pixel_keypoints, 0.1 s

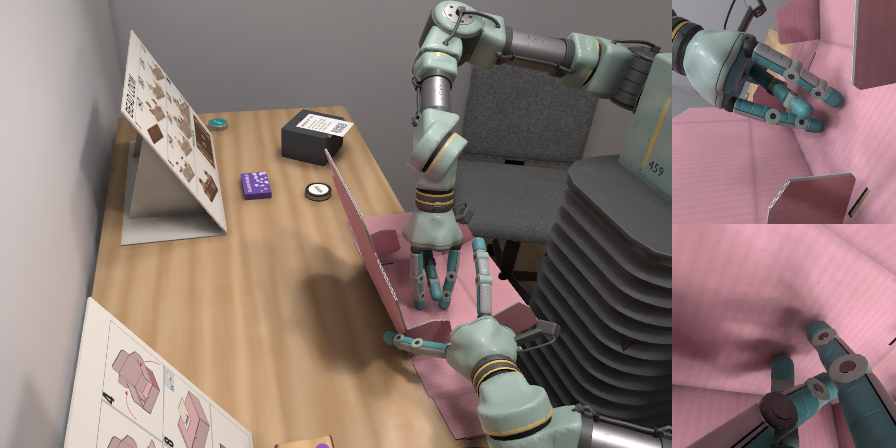R 153 114 989, 0 94 33, 23 33 -92, 37, tips 0 34 130, 20 16 157, -18 9 156. L 181 118 882, -11 -45 89, 78 51 35, 142, tips 0 109 127, 93 -54 131, -96 -56 128. Base. Camera 675, 4 -82 -57

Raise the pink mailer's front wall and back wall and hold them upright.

R594513510587602505595620522t500499501i490497498m508488496 L661696514663658516596576507t500500500i502499498m501500501 B500500500
